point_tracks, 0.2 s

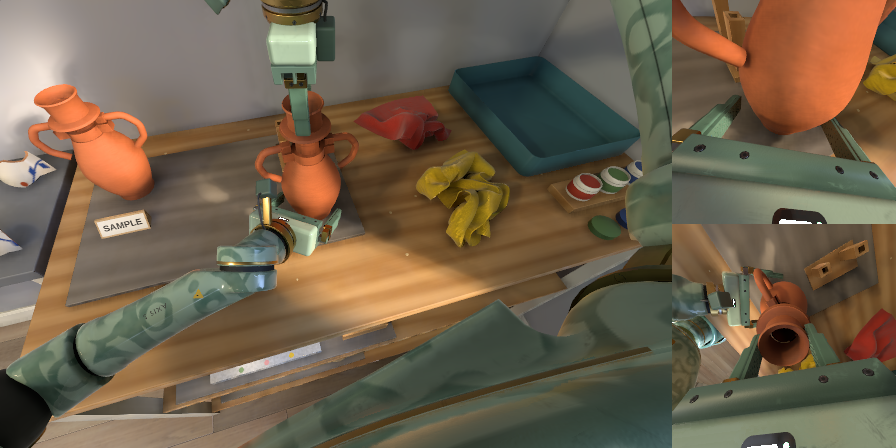R -46 -160 407, 0 55 84, -1 -84 55, 56. L -55 -33 559, 30 -44 85, 94 29 -19, 110. Base. Camera 490, 0 -55 -84
0: (292.3, 12.9, 0.307)
1: (301.3, 128.3, 0.386)
2: (304.1, 95.2, 0.428)
10: (277.7, 235.0, 0.457)
11: (337.9, 215.3, 0.547)
12: (276.8, 197.1, 0.571)
base: (0.000, 0.000, 0.000)

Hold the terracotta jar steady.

0: (292.6, 18.6, 0.311)
1: (301.7, 129.2, 0.393)
2: (304.0, 100.5, 0.429)
10: (279.5, 233.4, 0.462)
11: (338.9, 214.1, 0.551)
12: (278.3, 196.1, 0.576)
